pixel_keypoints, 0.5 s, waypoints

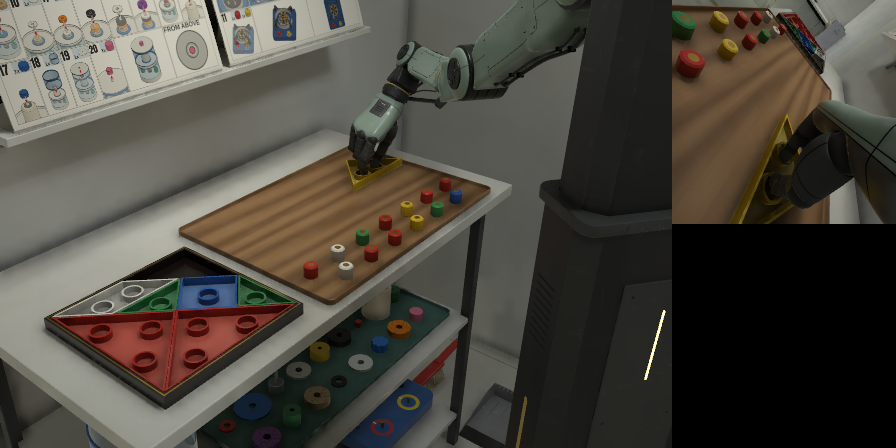R 78 -135 1691, -17 79 58, -63 37 -68, 6, tips 20 38 147, 21 76 149, 8 52 83, -13 48 74. Base. Camera 718, 1 -88 -48

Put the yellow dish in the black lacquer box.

R535328473527395473522399476t500509498i501493498m500501493r500502494 B500500501
